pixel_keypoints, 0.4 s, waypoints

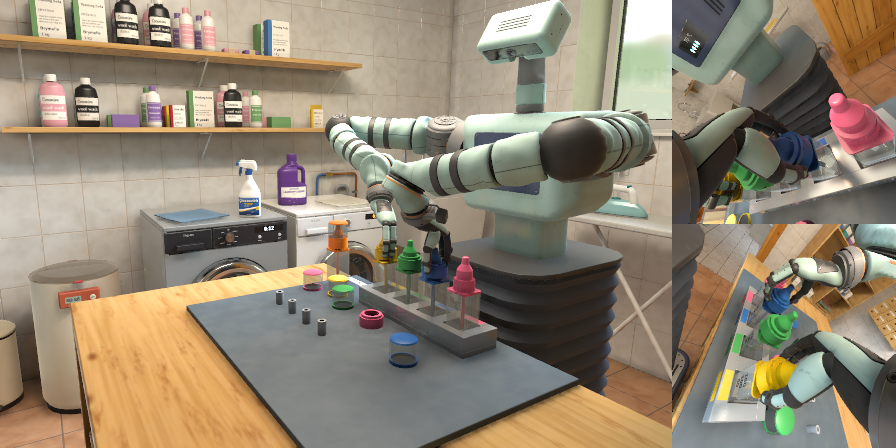R 118 59 1124, 0 98 20, 3 20 -98, 45, tips 12 9 104, 18 67 105, 3 68 105. L 201 85 988, -1 98 19, -67 14 -73, 45, tips 14 -10 105, 18 -68 105, 3 -68 105. Base. Camera 1284, 0 -98 -19

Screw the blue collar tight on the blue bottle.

R551460500548532503552543497t500497500i500504500m500504500 L600474500588567498607556502t499503500i500496500m500496500 B500500500
